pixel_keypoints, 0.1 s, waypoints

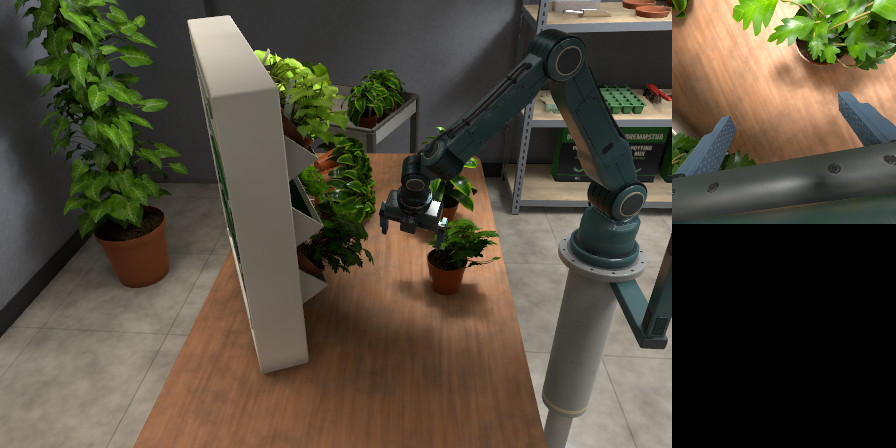R 166 24 1188, 8 54 84, 94 25 -25, 110. Camera 878, -5 -84 -53

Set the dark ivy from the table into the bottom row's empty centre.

R570509527553532535605560516
